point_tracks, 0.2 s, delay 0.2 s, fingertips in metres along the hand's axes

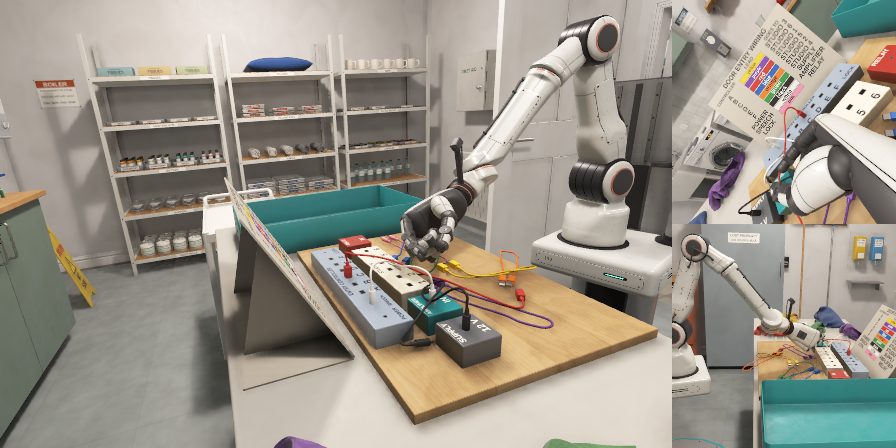R 183 43 697, -11 51 -85, -86 37 34, 6, tips 21 47 177, 22 86 178, 9 62 105, -14 57 94, -30 55 84. Base. Camera 388, -6 -96 -29
0: (424.3, 214.7, 0.800)
1: (436.9, 242.8, 0.693)
2: (424.1, 247.5, 0.702)
3 thumb: (0.021, 0.047, 0.177)
4 index: (0.022, 0.086, 0.178)
5 middle: (0.009, 0.062, 0.105)
6 ring: (-0.014, 0.057, 0.094)
7 little: (-0.030, 0.055, 0.084)
base: (0.000, 0.000, 0.000)

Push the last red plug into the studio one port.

0: (420.8, 212.5, 0.783)
1: (452.5, 244.0, 0.687)
2: (439.6, 247.5, 0.685)
6 ring: (-0.014, 0.057, 0.093)
7 little: (-0.029, 0.056, 0.084)
